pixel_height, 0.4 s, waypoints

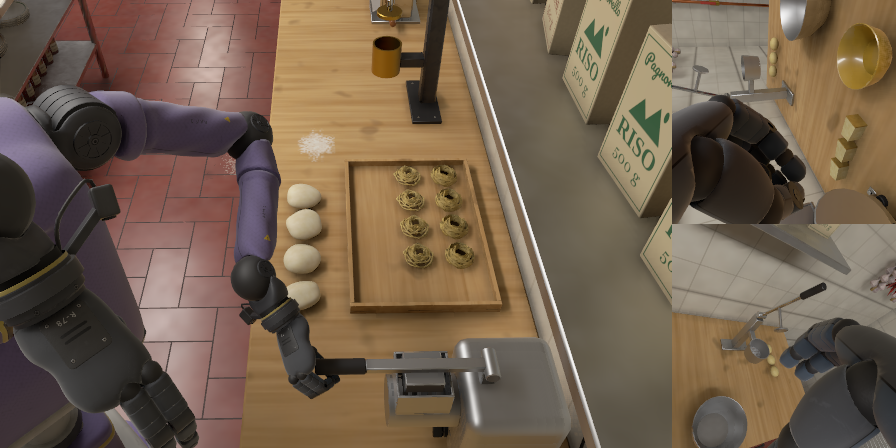R -161 470 242, 0 100 0, 72 0 -70, 83, tips 17 -11 104, 26 92 107, 7 92 107. L -11 897 507, 72 69 1, -2 1 100, 0, tips 17 -34 103, 26 -48 105, 7 -48 105. Camera 1157, 0 73 69, 100 0 0

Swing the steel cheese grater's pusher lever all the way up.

R138400687500500500500 L330360305500500496508t499507503i500497501m500495502
